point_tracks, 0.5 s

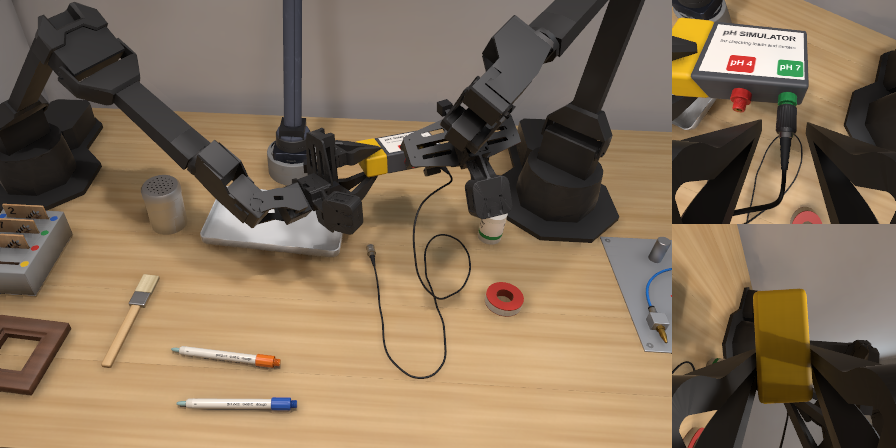R 59 -96 869, 83 -37 42, -9 -83 -55, 32. L 153 -84 836, -8 26 96, 96 -23 14, 36. Camera 662, 1 -74 -67
0: (307.0, 187.1, 0.819)
1: (375.3, 174.7, 0.884)
2: (373.4, 144.0, 0.855)
10: (465.1, 130.5, 0.720)
11: (458.6, 161.0, 0.839)
12: (422.4, 169.2, 0.832)

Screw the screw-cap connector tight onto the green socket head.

0: (307.1, 187.1, 0.819)
1: (375.1, 171.9, 0.881)
2: (373.6, 147.1, 0.858)
10: (464.6, 181.9, 0.721)
11: (457.1, 153.6, 0.833)
12: (426.3, 177.9, 0.840)
